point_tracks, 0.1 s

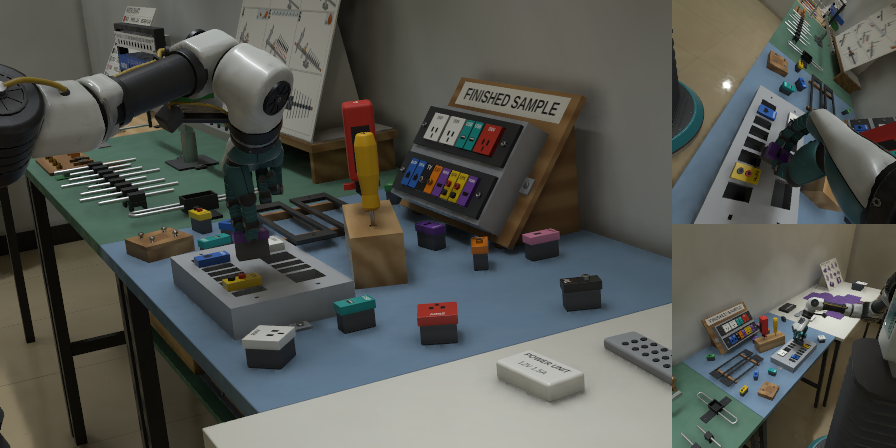R -111 7 1428, 11 96 25, -24 -22 95, 17, tips 15 30 124, 24 62 125, 6 62 125, -10 42 57, -22 41 52. Base. Camera 455, -10 -96 -25
0: (235.5, 136.2, 1.398)
1: (250.4, 231.8, 1.410)
2: (245.5, 225.4, 1.446)
3: (0.015, 0.030, 0.124)
4: (0.024, 0.062, 0.125)
5: (0.006, 0.062, 0.125)
6: (-0.010, 0.042, 0.057)
7: (-0.022, 0.041, 0.052)
base: (0.000, 0.000, 0.000)

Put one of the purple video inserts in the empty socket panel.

0: (212.9, 149.6, 1.410)
1: (227.6, 242.8, 1.430)
2: (222.5, 239.1, 1.450)
3: (0.016, 0.046, 0.119)
4: (0.022, 0.053, 0.122)
5: (0.006, 0.054, 0.122)
7: (-0.022, 0.042, 0.051)
